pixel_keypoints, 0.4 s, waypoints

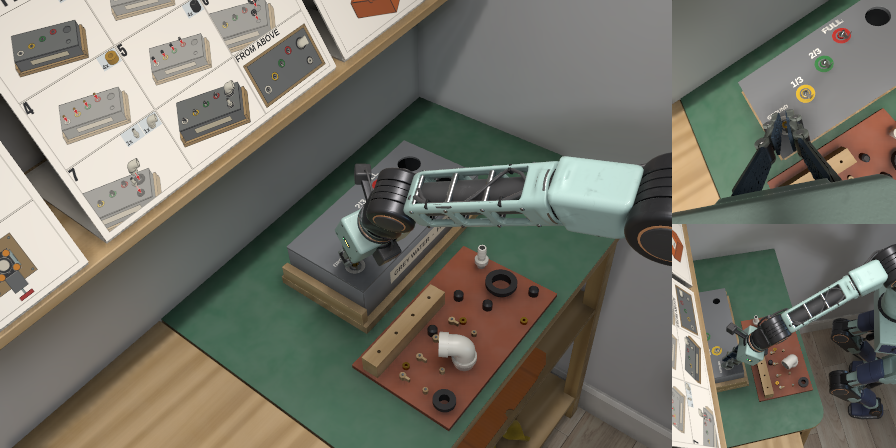R 29 50 1278, -18 29 94, 86 -42 29, 10. Base. Camera 1871, -10 -69 -71

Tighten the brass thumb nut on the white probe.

R514523496511545503523543496 B500500500
